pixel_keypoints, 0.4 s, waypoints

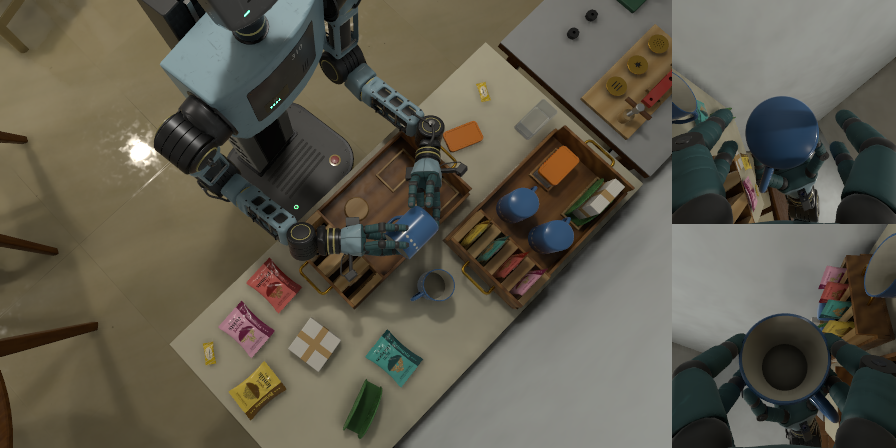R 144 36 1022, 100 -2 -7, 7 21 97, 68, tips 19 -41 131, 19 43 131, -19 43 131, -19 -41 131. L 198 -22 1032, -13 90 -41, -31 -43 -85, 100, tips 19 58 131, 19 -58 131, -19 -58 131, -19 58 131. Base. Camera 2021, -1 -15 -99

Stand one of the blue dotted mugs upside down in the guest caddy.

R510524500565518507562526493t500515499i500479498m500480498r500518498 L585425497579476499586509494t500500500i500500500m500500500r500500500
